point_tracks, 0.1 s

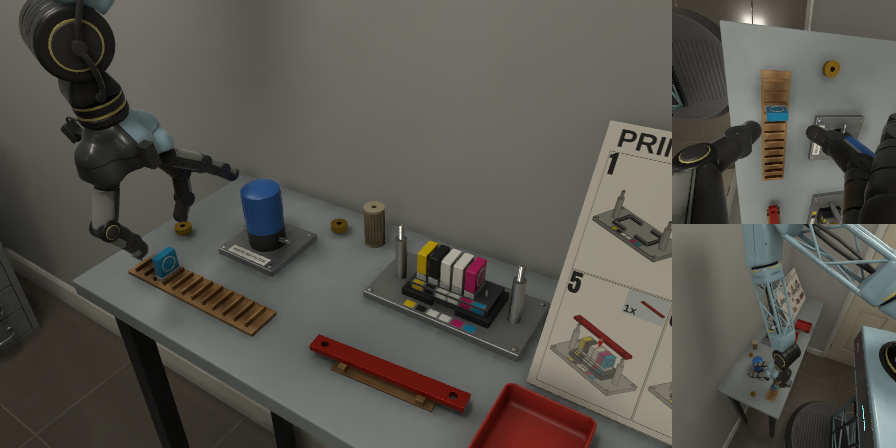R -246 3 807, 15 74 66, 56 -61 56, 55, tips 0 -40 176, 30 122 159, 0 38 178, -30 125 157. Camera 536, -6 -83 -56
0: (123.2, 154.0, 0.728)
1: (136.8, 242.0, 0.786)
2: (176.5, 208.5, 0.828)
3: (0.000, -0.040, 0.176)
4: (0.030, 0.122, 0.159)
5: (0.000, 0.038, 0.178)
6: (-0.030, 0.125, 0.157)

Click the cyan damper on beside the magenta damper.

0: (121.5, 158.0, 0.732)
1: (134.5, 245.5, 0.789)
2: (174.2, 211.9, 0.832)
4: (0.030, 0.126, 0.156)
5: (0.000, 0.039, 0.178)
6: (-0.030, 0.124, 0.157)
